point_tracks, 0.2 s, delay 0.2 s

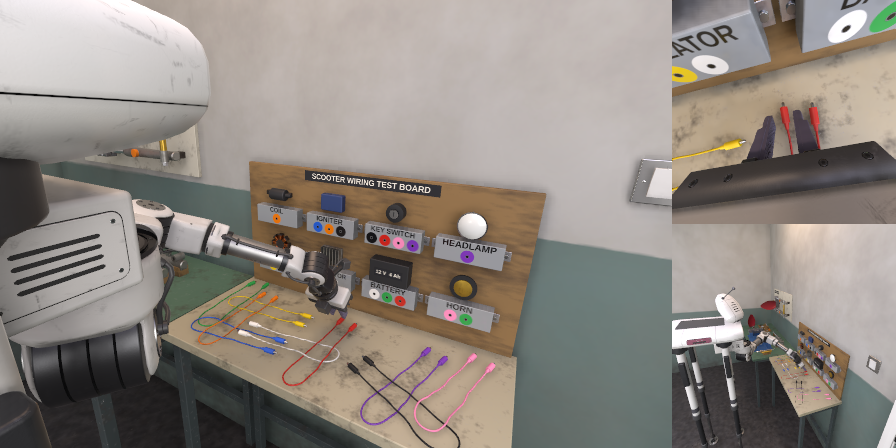R 6 246 956, 26 64 73, 87 17 -46, 26. Base. Camera 563, 3 -95 -30
0: (325.4, 289.6, 0.869)
1: (330.1, 308.5, 0.966)
2: (344.6, 313.2, 0.945)
base: (0.000, 0.000, 0.000)

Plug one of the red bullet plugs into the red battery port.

0: (326.6, 297.1, 0.884)
1: (331.4, 315.0, 0.982)
2: (345.5, 319.9, 0.960)
